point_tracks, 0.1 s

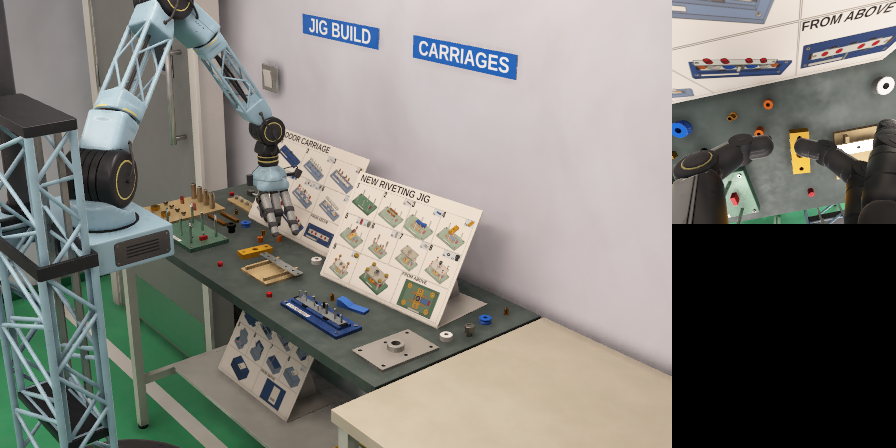R -189 -4 2581, 1 94 33, 40 30 -87, 24, tips 0 -25 158, 30 120 161, 0 23 160, -30 124 157. Base. Camera 1011, 0 -93 -36
0: (268.1, 182.0, 2.541)
1: (267.2, 219.5, 2.600)
2: (272.3, 224.0, 2.562)
3: (0.000, -0.025, 0.158)
4: (0.030, 0.120, 0.161)
5: (0.000, 0.023, 0.160)
6: (-0.030, 0.124, 0.157)
base: (0.000, 0.000, 0.000)

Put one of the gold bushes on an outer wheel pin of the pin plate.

0: (262.2, 177.5, 2.594)
1: (261.0, 214.5, 2.652)
2: (268.0, 218.4, 2.616)
4: (0.030, 0.124, 0.158)
